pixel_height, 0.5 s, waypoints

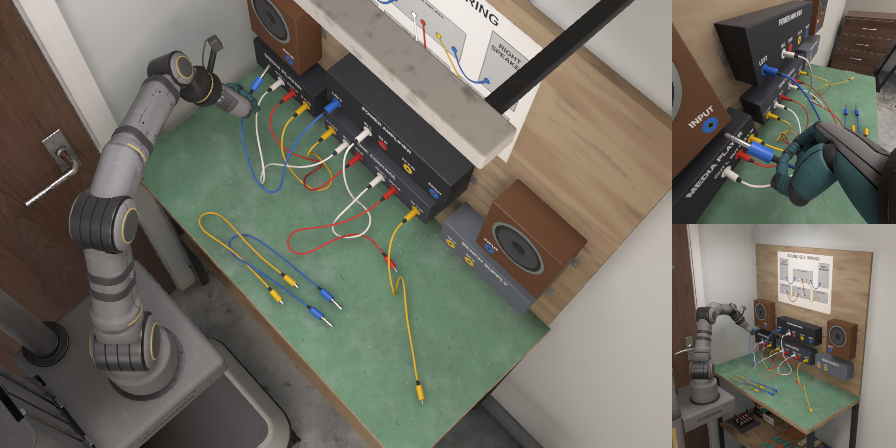R -172 1376 846, 19 75 64, 68 37 -63, 0, tips 14 34 89, 16 41 91, 5 38 52. Base. Camera 1593, 0 92 39, 100 0 0

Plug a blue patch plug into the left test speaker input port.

R257084231500507507500t501509496i502491494m500500500
